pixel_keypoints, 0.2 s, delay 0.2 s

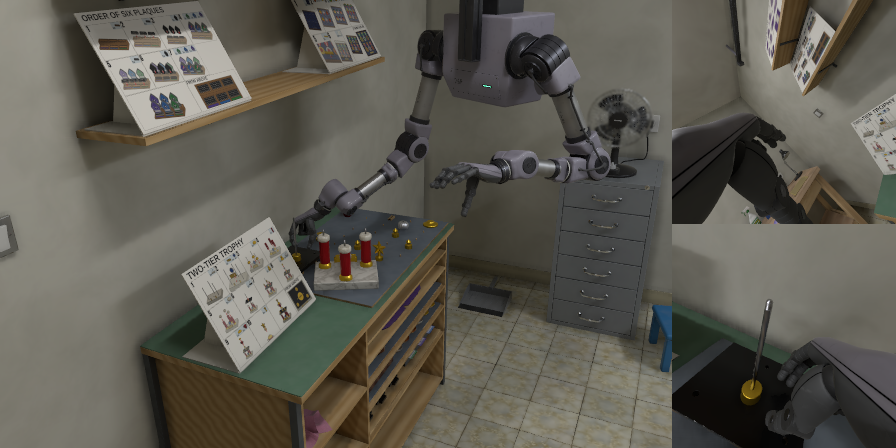R -120 71 2193, -8 99 10, -89 -12 44, 42, tips 15 19 125, 23 75 125, 5 75 125, -11 40 66, -27 38 59. L 288 -64 1560, -59 79 -14, 69 59 43, 96, tips 15 12 123, 26 -105 124, 5 -106 125, -16 -106 122, -40 -102 103. Base. Camera 975, -4 -92 -38

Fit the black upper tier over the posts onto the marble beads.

R462492488466544489453541487t500499499i500500500m500500500r500499500l500499500 L639405499 B500500500
